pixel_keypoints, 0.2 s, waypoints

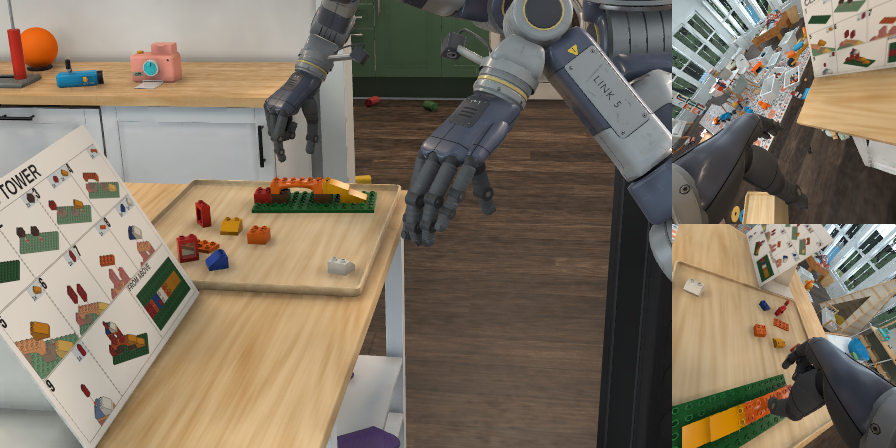R -73 -131 1756, 4 93 35, -75 26 -61, 32, tips 15 14 124, 15 78 125, 6 43 74, -10 40 66, -21 39 59. L 128 -7 1089, 3 94 35, 78 -24 57, 96, tips 15 12 123, 21 -106 124, 4 -106 125, -13 -107 122, -28 -104 102. Base. Camera 617, -4 -93 -36

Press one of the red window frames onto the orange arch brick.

R426296489444394482418397497t500503500i500498500m500501500r500501500l500500501 L614332500649471500575508500 B500500500
